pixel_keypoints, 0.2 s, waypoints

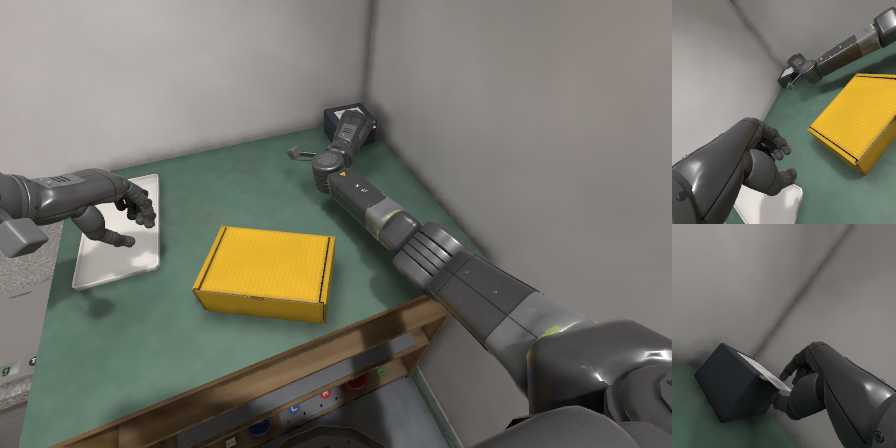R 53 -251 823, 30 -19 93, 23 -94 -27, 10, tips 15 29 124, 15 64 125, 6 44 74, -10 40 66, -22 39 60. L -301 8 466, 5 54 84, -41 78 -47, 21, tips 15 -29 125, 21 -65 125, 4 -64 125, -12 -65 122, -27 -67 109. Base. Head -19 46. Camera 1372, 2 -66 -75

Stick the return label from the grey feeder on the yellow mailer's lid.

R506350501517364499520351502t500505500i501495500m500500500r500501500l500500500 L240428499291521503309493498t500500499i500500500m500500501r500500500l500500500 B500499500 E502500
